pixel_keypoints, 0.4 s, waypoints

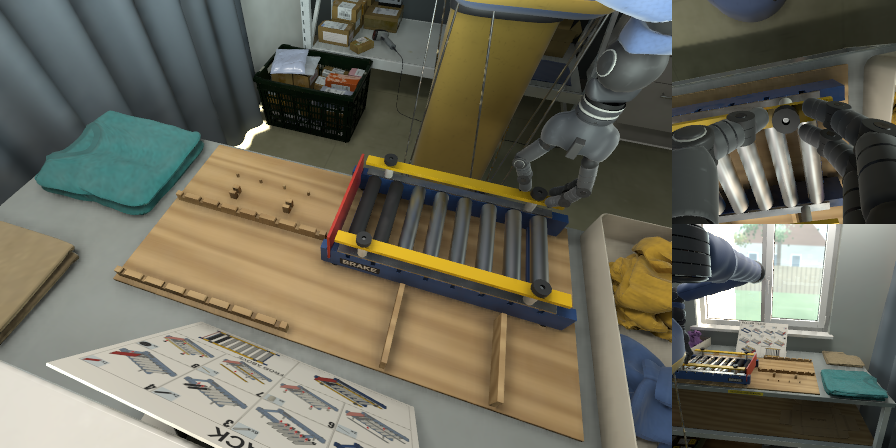R 418 -72 694, 0 59 81, 84 43 -32, 33, tips 0 -28 177, 15 28 178, -15 27 178. Base. Camera 653, 0 -59 -81

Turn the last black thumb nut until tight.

R746354455691418467731440455t500488500i500510501m500511500 B500500500
